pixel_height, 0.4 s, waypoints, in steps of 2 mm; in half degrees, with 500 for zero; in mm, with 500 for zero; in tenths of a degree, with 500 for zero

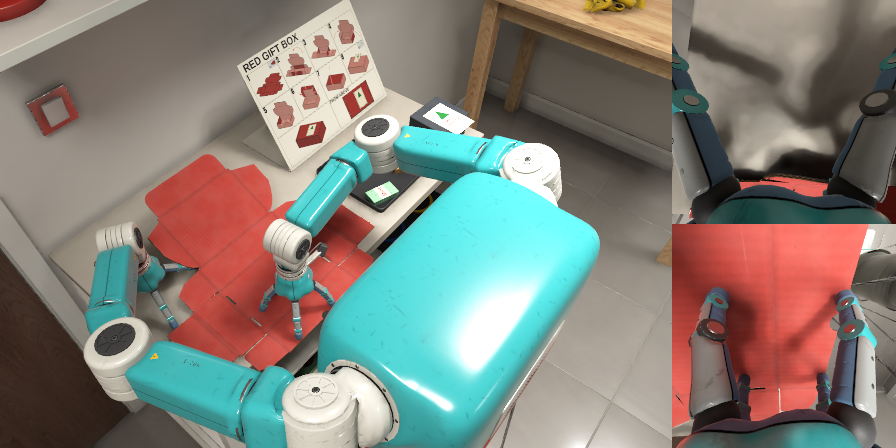R -101 1006 623, 2 100 -2, 7 -2 -100, 126, tips 0 -75 122, 72 0 124, 0 72 124, -74 0 123. L -411 1011 659, 4 99 12, -56 -8 83, 126, tips 0 105 99, 104 0 100, 0 -101 104, -101 0 104. Base. Camera 1901, -1 76 64, 100 2 0

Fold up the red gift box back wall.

R297305443498499498493t500506502i500500500m500500500r502500501 L164294452498505488500t500500500i501500498m500493491r490500487 B500500500
